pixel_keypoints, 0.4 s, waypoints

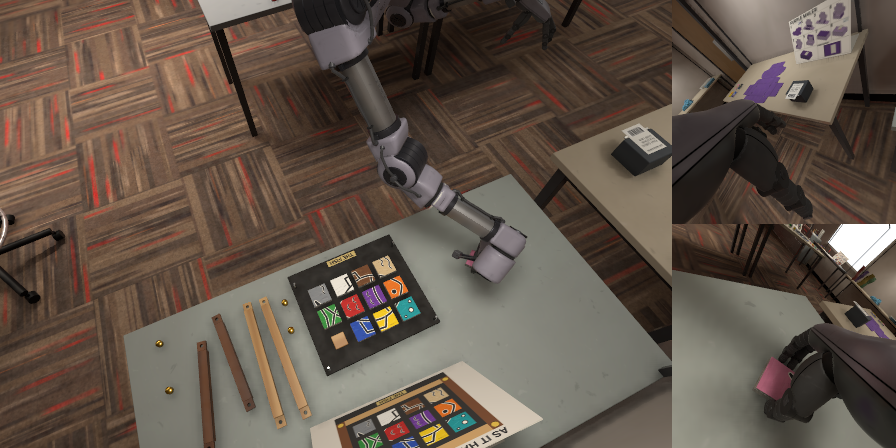R 416 105 1082, 5 49 87, 50 -76 41, 55, tips 15 12 124, 24 83 126, 5 81 125, -11 40 66, -27 38 59. L 562 -543 1104, 4 49 87, -98 -16 14, 96, tips 15 12 123, 26 -105 124, 5 -106 125, -16 -106 122, -40 -102 103. Base. Camera 1031, -5 -49 -87

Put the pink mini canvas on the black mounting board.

R652524502637564506643541498t500505499i500493499m500494499r500500499l500500500 L704166500t500500500i500500500m500500500 B500500500
